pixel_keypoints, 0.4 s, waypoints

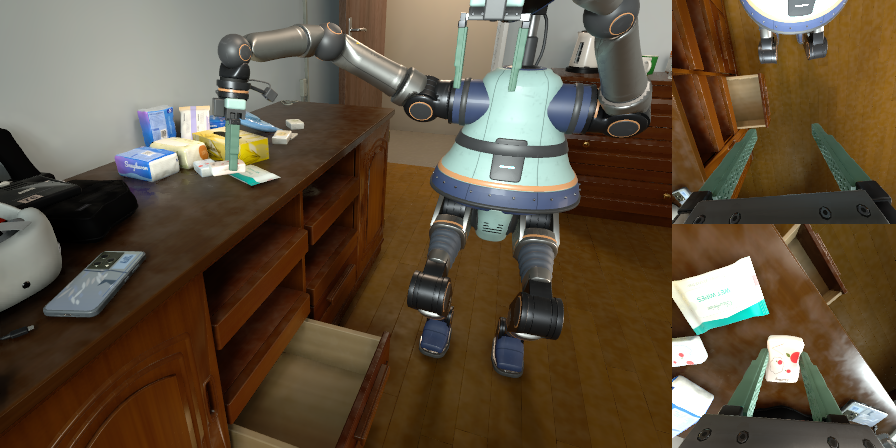R -231 -135 931, -11 94 31, 38 33 -86, 44. L 261 -248 740, 0 90 44, 93 16 -32, 80. Camera 1093, 0 -90 -44

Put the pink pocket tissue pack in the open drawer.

R421314546417395521423395527 L658173500
